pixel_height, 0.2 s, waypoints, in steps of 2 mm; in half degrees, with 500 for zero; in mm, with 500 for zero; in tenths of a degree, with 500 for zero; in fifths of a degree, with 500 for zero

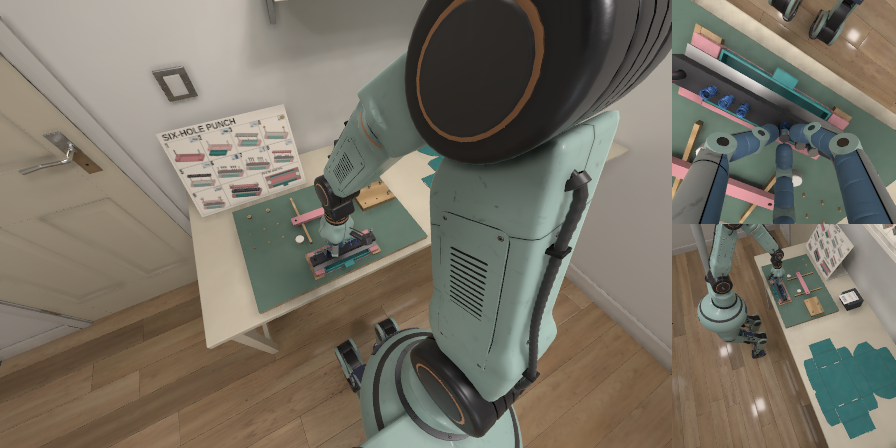R 1 593 324, -1 100 0, -90 0 -44, 13, tips 0 -15 147, 13 8 146, -12 7 147. Base. Head -26 56. Camera 1469, 0 83 56, 100 0 0

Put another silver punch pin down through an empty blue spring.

R335245438500500500508t500496500i504502500m495502500 B500500500
